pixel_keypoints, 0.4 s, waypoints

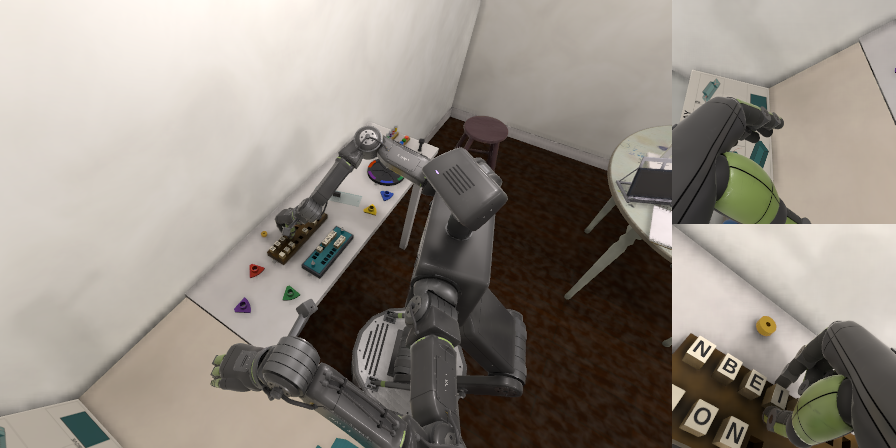R -185 37 1332, -3 62 78, -82 -46 34, 8, tips 15 30 125, 15 61 126, 6 43 74, -10 40 66, -21 40 59. L -156 288 681, 0 64 77, 94 25 -21, 96, tips 15 12 123, 21 -106 124, 4 -106 125, -13 -107 122, -28 -104 102. Base. Camera 1087, 0 -64 -77

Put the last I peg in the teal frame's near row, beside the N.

R447480495452513497448509494t502517495i502484494m500500497r500500497l500500498 L406687500446737500392706500 B500500500
